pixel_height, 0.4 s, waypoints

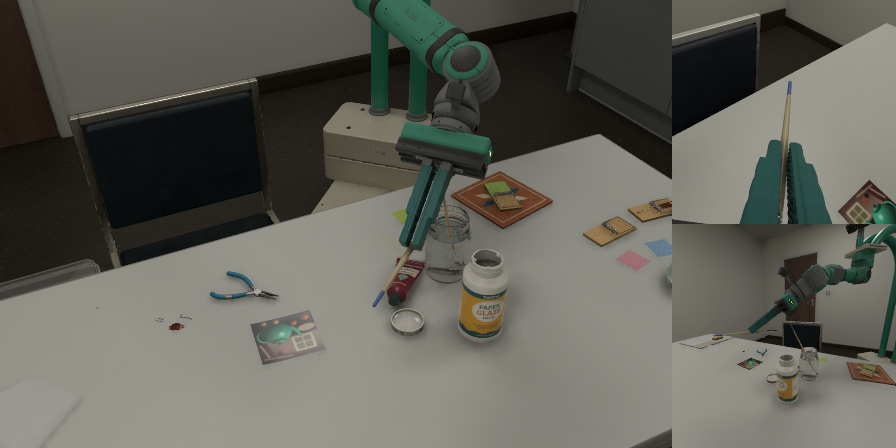R 87 589 753, -37 57 -73, -89 0 46, 7. Camera 823, -2 60 80, 100 4 0

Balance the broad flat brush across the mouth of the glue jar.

R469232214500500500493
